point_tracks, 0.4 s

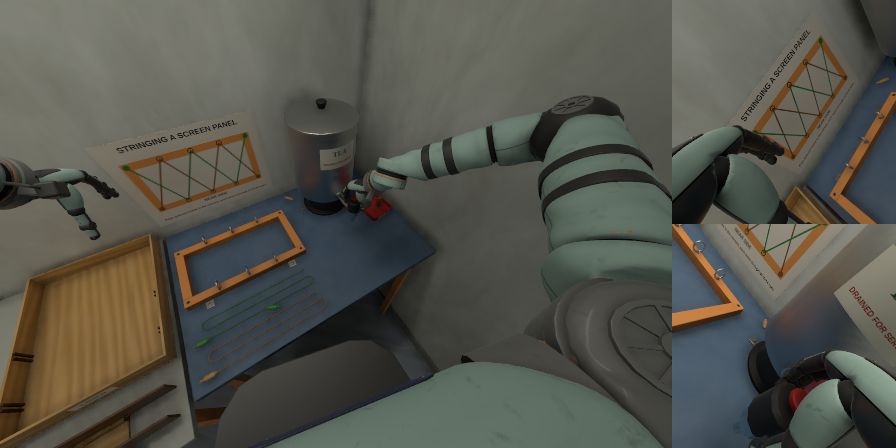R 57 -60 698, 0 62 78, -63 -61 48, 49, tips 13 9 104, 20 70 105, 6 70 105. L -417 -21 400, -1 62 79, 30 75 -58, 81, tips 13 10 103, 18 -89 104, 3 -90 105. Head -17 49. Camera 665, 2 -62 -79
0: (356.5, 173.0, 0.604)
1: (361.0, 210.2, 0.681)
2: (346.2, 197.7, 0.714)
3: (0.013, 0.009, 0.104)
4: (0.020, 0.070, 0.105)
5: (0.006, 0.070, 0.105)
10: (30.5, 153.5, 0.305)
11: (92.1, 233.3, 0.371)
12: (109.6, 192.3, 0.429)
13: (0.013, 0.010, 0.103)
14: (0.018, -0.089, 0.104)
15: (0.003, -0.090, 0.105)
head: (-0.304, 0.854)

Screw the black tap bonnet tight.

0: (356.9, 172.1, 0.604)
1: (362.4, 208.0, 0.685)
2: (344.9, 197.5, 0.712)
10: (30.4, 153.6, 0.306)
11: (91.9, 233.3, 0.371)
12: (109.5, 192.4, 0.430)
